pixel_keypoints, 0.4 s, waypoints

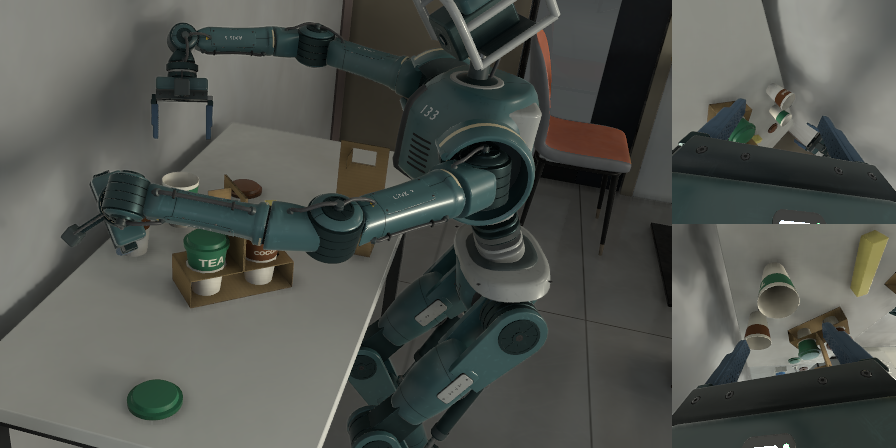R -338 -199 1754, 0 100 -1, 99 0 16, 102. L -378 -9 1339, -38 15 92, -37 -93 0, 102. Base. Camera 900, 9 -87 -48

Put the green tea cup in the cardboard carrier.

R355337505319410514371423493 L284473500 B500500500
